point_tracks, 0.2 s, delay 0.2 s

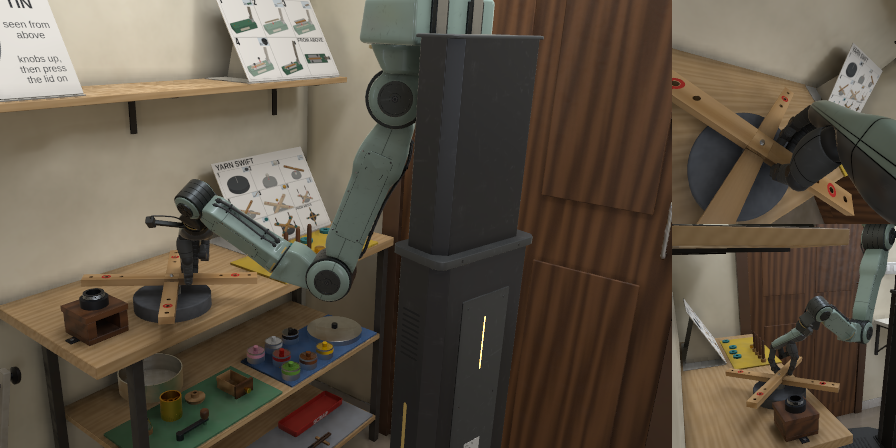R -365 127 1543, -6 95 30, -17 -30 94, 28, tips 20 32 149, 31 79 150, 8 79 150, -13 51 67. Base. Camera 1504, 2 -95 -30
0: (188.0, 228.1, 1.507)
1: (187.9, 277.6, 1.521)
2: (188.8, 270.3, 1.565)
3: (0.020, 0.032, 0.149)
4: (0.031, 0.079, 0.150)
5: (0.008, 0.079, 0.150)
6: (-0.013, 0.051, 0.067)
base: (0.000, 0.000, 0.000)

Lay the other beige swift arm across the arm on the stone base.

0: (187.4, 228.2, 1.506)
1: (187.3, 276.5, 1.526)
2: (188.0, 271.5, 1.557)
3: (0.023, 0.067, 0.136)
4: (0.029, 0.061, 0.144)
5: (0.007, 0.063, 0.143)
